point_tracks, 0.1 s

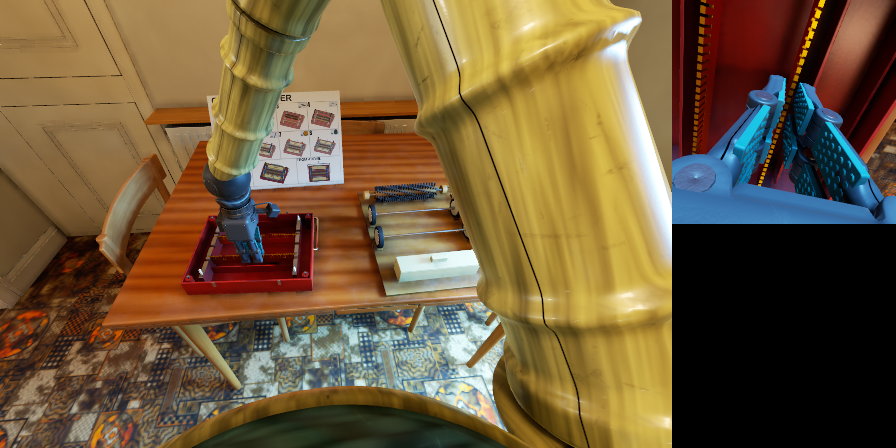R -209 74 701, -1 71 70, 4 70 -71, 11. Base. Head -8 44. Camera 1372, 0 -71 -70
0: (239.9, 217.7, 0.617)
1: (252.1, 247.8, 0.712)
2: (249.9, 257.5, 0.690)
base: (0.000, 0.000, 0.000)
head: (-0.148, 0.776)

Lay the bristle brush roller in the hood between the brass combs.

0: (238.0, 210.2, 0.601)
1: (250.8, 241.6, 0.698)
2: (248.3, 252.2, 0.674)
